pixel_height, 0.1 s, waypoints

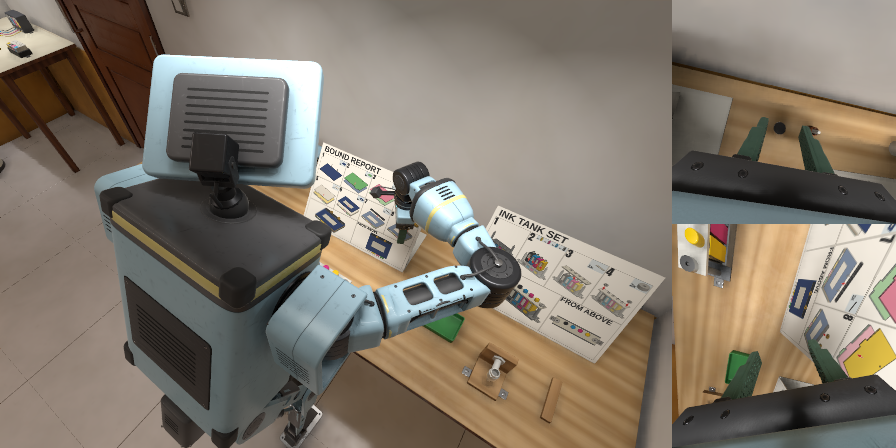R 186 831 657, 1 100 0, 8 0 100, 66. L -75 975 1129, 26 90 36, 82 -1 -57, 44. Base. Camera 1037, 0 77 63, 100 1 0

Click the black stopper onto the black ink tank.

R399229206500500501500 L318164046500500500493 B500500500
